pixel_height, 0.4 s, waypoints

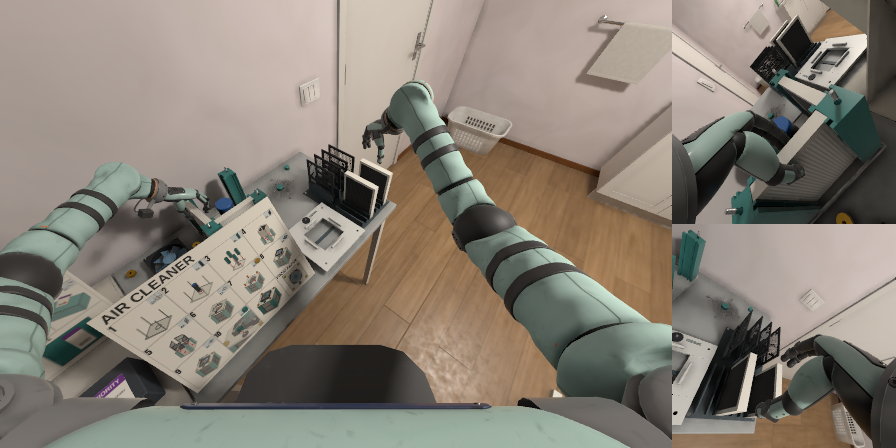R 106 403 569, 1 100 0, -40 0 92, 64, tips 13 1 104, 18 77 106, 4 78 105. L -424 548 461, 1 100 -3, -71 -1 -70, 31, tips 13 -18 105, 18 -61 106, 4 -61 105. Base. Head 0 52. Camera 707, 0 79 61, 100 0 0

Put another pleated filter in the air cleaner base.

R372151304500500500501t500500500i500500500m500500500 L188199219500500500499t500500500i500500500m499500500 B500500500 E500499
